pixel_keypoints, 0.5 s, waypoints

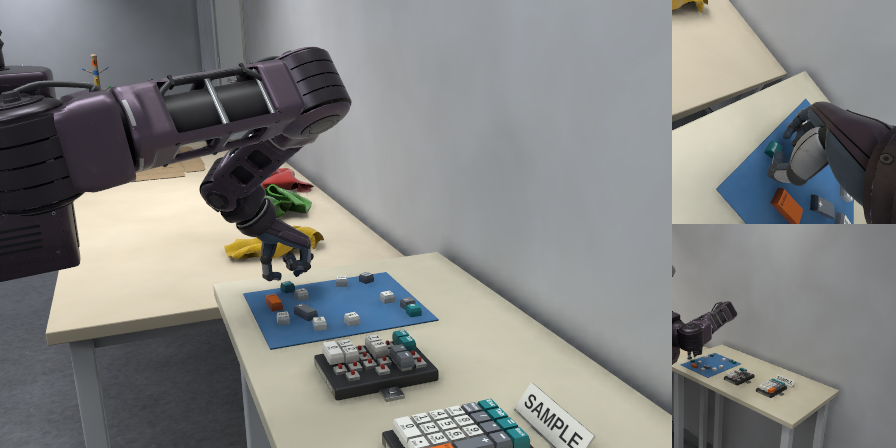R -77 90 1129, 4 96 29, 86 -18 48, 11, tips 15 22 90, 15 56 92, 5 36 62, -8 34 55, -18 33 50. Base. Camera 428, -4 -96 -29

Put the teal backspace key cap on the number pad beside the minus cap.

R448492505446599507459594504t500504500i500494499m500500500l500500500
